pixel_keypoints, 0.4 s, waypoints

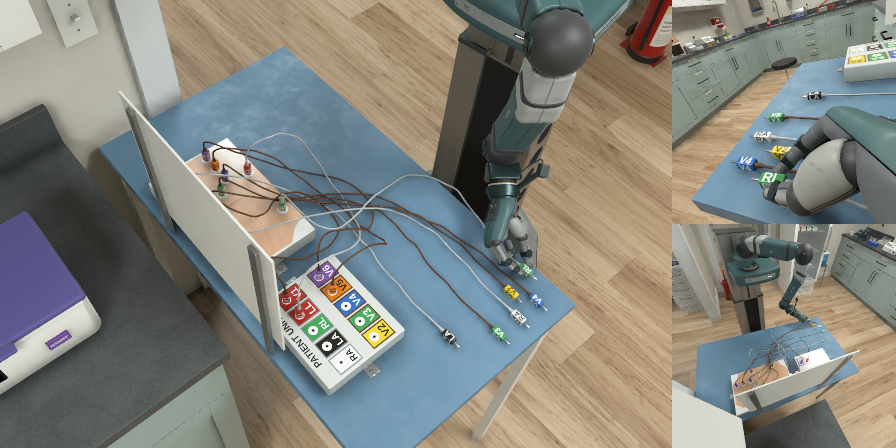R 366 82 1360, 56 82 15, -75 57 -33, 0, tips 15 36 124, 16 59 125, 6 44 66. Base. Camera 1199, 1 -55 -83

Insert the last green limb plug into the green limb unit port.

R650464431675542449670551446t501506498i501494498m500501498 B500500500
